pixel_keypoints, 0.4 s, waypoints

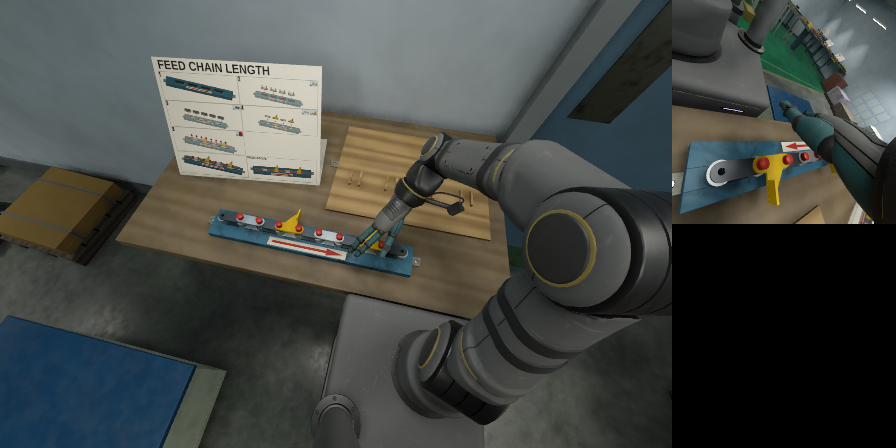R 106 31 607, 0 50 87, -85 46 -26, 25, tips 55 80 67, 20 116 87, 3 120 94. Base. Head 13 60. Camera 1491, 0 -50 -87

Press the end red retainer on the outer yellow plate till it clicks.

R556476500550516495543522505t485481507i494443521m501433498 B500500500
